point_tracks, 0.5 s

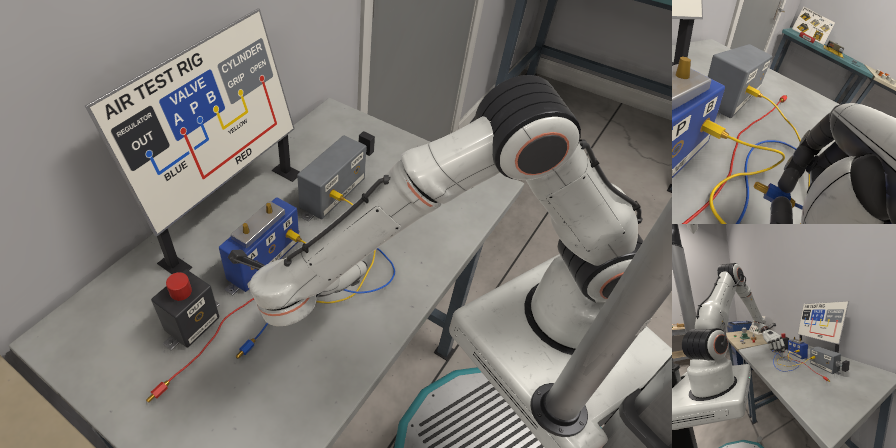R -29 109 1119, -5 44 90, 59 -71 38, 0, tips 25 51 155, 27 79 157, 9 64 89, -15 61 80, -31 59 73. Base. Camera 957, 0 -68 -74
0: (322.0, 253.5, 1.012)
1: (317.5, 280.4, 1.115)
2: (323.4, 273.0, 1.123)
3: (0.025, 0.051, 0.155)
4: (0.027, 0.079, 0.157)
5: (0.009, 0.064, 0.089)
6: (-0.015, 0.061, 0.080)
7: (-0.031, 0.059, 0.073)
base: (0.000, 0.000, 0.000)

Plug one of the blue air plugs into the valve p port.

0: (300.2, 241.5, 1.033)
1: (299.7, 270.9, 1.135)
2: (305.9, 263.8, 1.142)
3: (0.027, 0.071, 0.144)
4: (0.030, 0.060, 0.145)
6: (-0.015, 0.061, 0.079)
7: (-0.031, 0.060, 0.073)
